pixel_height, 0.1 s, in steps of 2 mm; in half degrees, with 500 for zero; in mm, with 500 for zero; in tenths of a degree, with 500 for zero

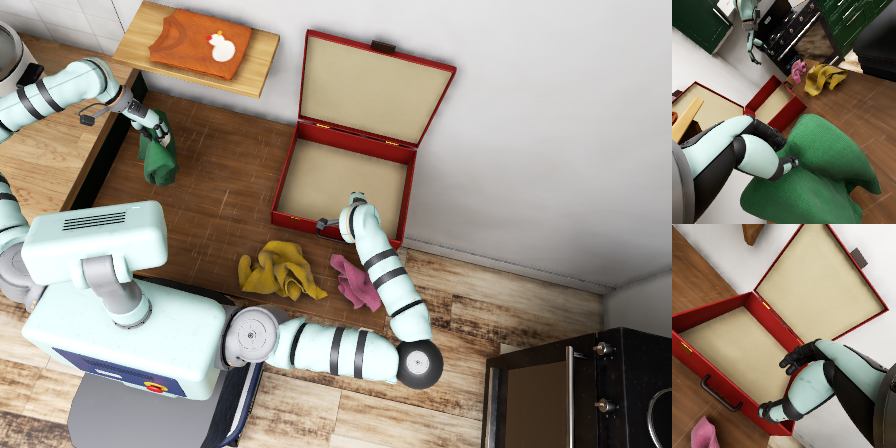R 161 993 440, 0 100 -1, 23 1 97, 52, tips 12 7 105, 18 72 105, 3 72 105. L -339 993 630, 0 100 0, -99 0 15, 1, tips 16 -35 103, 19 -49 106, 4 -47 105. Base. Camera 2036, 11 92 38, 99 -12 0

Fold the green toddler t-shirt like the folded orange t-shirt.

R350215522500500500501t500501500i500500500m500500500 L156134528500489500499t501475486i497521491m500509495 B500500500
